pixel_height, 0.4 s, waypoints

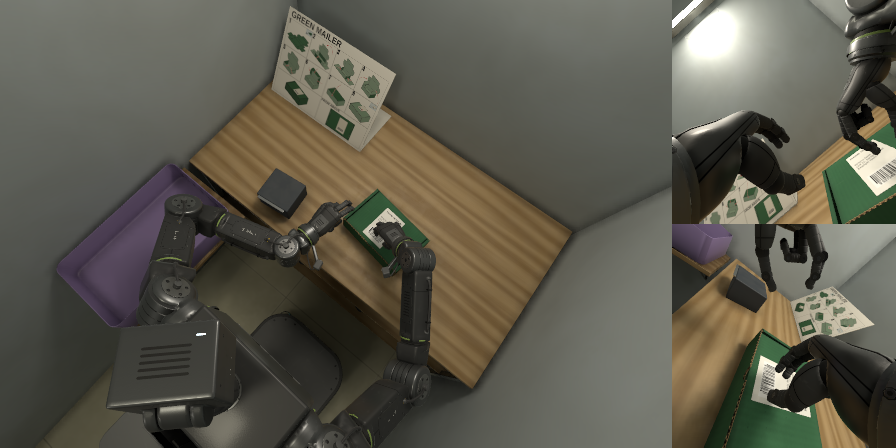R 143 1091 317, -7 99 14, -45 -15 88, 23, tips 13 21 105, 20 57 105, 6 57 105, -8 34 56, -18 33 50. L 31 1013 365, 53 69 48, -51 72 -47, 45, tips 13 -10 105, 20 -68 105, 5 -68 105, -8 -34 55, -18 -33 50. Base. Camera 1223, 1 95 32, 100 -1 0

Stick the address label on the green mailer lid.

R400240196500500500522t500489500i500511500m500511500r500500500l501500500 L343214211501500500499t500500500i500500500m500501500r500499499l500500500 B500500500
